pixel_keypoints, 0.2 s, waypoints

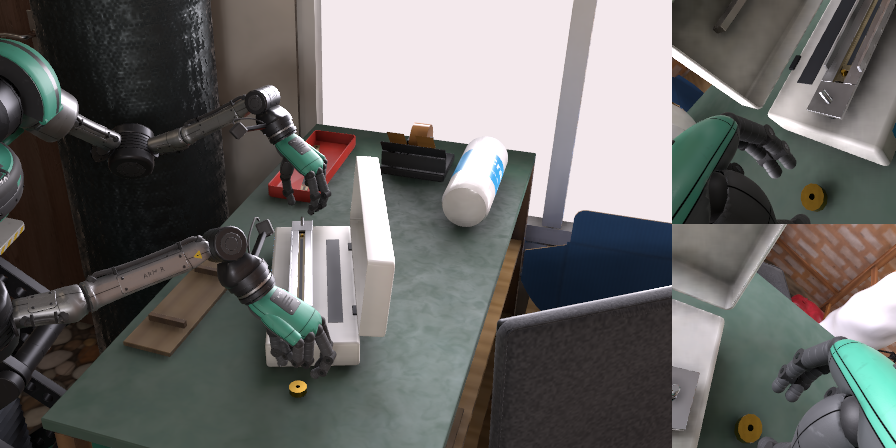R -55 208 1195, 0 86 51, 94 17 -28, 40, tips 15 20 124, 24 74 126, 6 74 126, -10 40 66, -21 39 59. L -68 -41 1622, 0 87 50, -83 -28 49, 40, tips 15 -19 124, 24 -74 126, 6 -74 125, -10 -40 66, -21 -39 60. Base. Camera 847, -1 -86 -50

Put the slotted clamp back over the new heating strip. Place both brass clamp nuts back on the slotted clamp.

R460622509445711508478723509t500500500i500500500m500499500r500500500l500500500 L466400505457474504478485506t500499500i500500500m500500500r500500500l500500500 B500500500
